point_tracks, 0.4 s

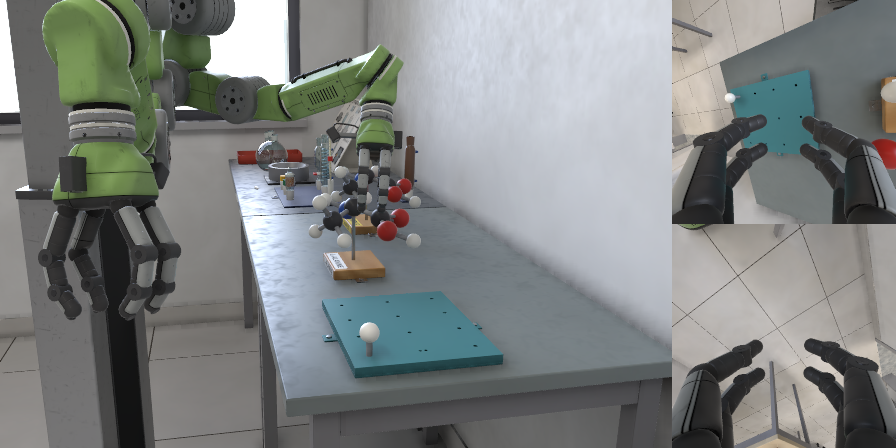R -212 73 624, 5 100 1, 94 -5 -35, 46, tips 18 -31 146, 18 31 147, -18 31 147, -18 -31 147. L 65 -39 1181, -6 98 -17, 3 17 98, 38, tips 18 27 146, 18 -27 147, -18 -27 146, -18 27 147. Base. Camera 444, 0 -97 -26
0: (104.7, 173.9, 0.623)
1: (84.2, 300.1, 0.635)
2: (140.6, 299.6, 0.613)
3: (0.018, -0.031, 0.146)
4: (0.018, 0.031, 0.147)
5: (-0.018, 0.031, 0.147)
6: (-0.018, -0.031, 0.147)
10: (374.5, 137.3, 1.202)
11: (370.6, 204.5, 1.210)
12: (371.5, 197.9, 1.153)
13: (0.018, 0.027, 0.146)
14: (0.018, -0.027, 0.147)
15: (-0.018, -0.027, 0.146)
16: (-0.018, 0.027, 0.147)
base: (0.000, 0.000, 0.000)

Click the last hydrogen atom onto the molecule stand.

0: (104.7, 173.6, 0.623)
1: (84.3, 299.7, 0.636)
2: (140.8, 299.2, 0.613)
6: (-0.018, -0.031, 0.146)
10: (341.6, 163.0, 1.104)
11: (367.5, 231.6, 1.108)
12: (349.6, 230.9, 1.058)
13: (0.018, 0.028, 0.147)
16: (-0.018, 0.028, 0.147)
